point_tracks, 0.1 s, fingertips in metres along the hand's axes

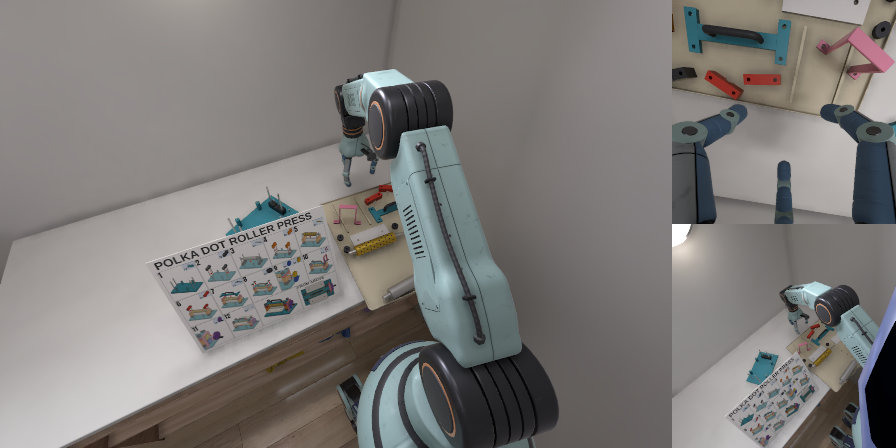R 67 -175 877, 11 62 77, -99 10 6, 93, tips 0 -54 147, 47 27 147, -47 27 147. Base. Head -26 54. Camera 732, 0 -58 -81
0: (352.7, 140.6, 0.784)
1: (371.4, 169.5, 0.874)
2: (338.2, 173.3, 0.880)
3 thumb: (0.000, -0.054, 0.147)
4 index: (0.047, 0.027, 0.147)
5 middle: (-0.047, 0.027, 0.147)
base: (0.000, 0.000, 0.000)
head: (-0.452, 0.948)

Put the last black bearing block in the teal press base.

0: (370.7, 137.7, 0.792)
1: (388.7, 168.1, 0.873)
2: (355.4, 169.2, 0.894)
4 index: (0.047, 0.026, 0.147)
